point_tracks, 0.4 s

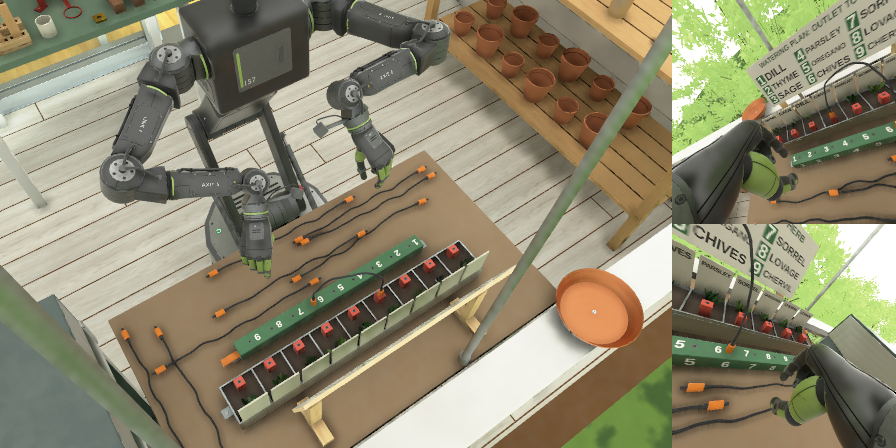R -170 108 1449, 3 68 73, 4 73 -68, 15, tips 15 26 124, 15 68 126, 6 43 74, -10 40 66, -21 39 60. L 85 -108 1410, -1 60 80, -74 -54 40, 14, tips 15 -26 125, 15 -67 126, 6 -43 74, -10 -40 66, -21 -40 59. Base. Camera 2206, 3 -53 -85
0: (261.0, 234.3, 1.361)
1: (267.2, 261.0, 1.461)
2: (266.6, 271.9, 1.437)
3: (0.015, 0.026, 0.124)
4: (0.015, 0.068, 0.126)
5: (0.006, 0.043, 0.074)
6: (-0.010, 0.040, 0.066)
7: (-0.021, 0.039, 0.060)
10: (373.0, 143.4, 1.315)
11: (364.5, 175.0, 1.417)
12: (375.3, 182.2, 1.403)
13: (0.015, -0.026, 0.125)
14: (0.015, -0.067, 0.126)
15: (0.006, -0.043, 0.074)
16: (-0.010, -0.040, 0.066)
17: (-0.021, -0.040, 0.059)
base: (0.000, 0.000, 0.000)

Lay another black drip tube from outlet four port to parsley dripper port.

0: (252.7, 229.5, 1.378)
1: (246.1, 257.5, 1.471)
2: (247.6, 267.9, 1.448)
3: (0.016, 0.026, 0.124)
4: (0.015, 0.068, 0.125)
5: (0.006, 0.044, 0.074)
7: (-0.022, 0.039, 0.060)
10: (354.6, 146.3, 1.350)
11: (357.7, 169.1, 1.463)
12: (367.1, 176.6, 1.448)
14: (0.015, -0.068, 0.126)
